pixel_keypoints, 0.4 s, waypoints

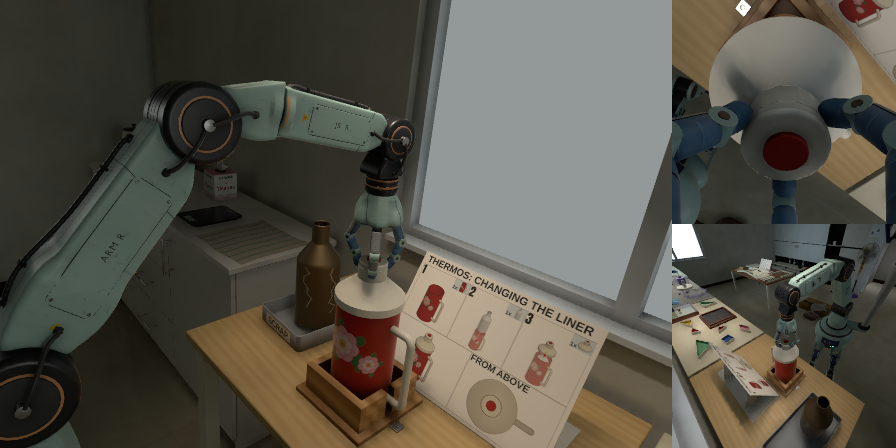R 72 80 881, -7 93 35, 81 26 -53, 50, tips 0 -32 146, 30 17 146, -28 17 146. Camera 700, 7 -93 -35

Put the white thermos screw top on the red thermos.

R542474503534551510538569493t500530486i464478478m534478479
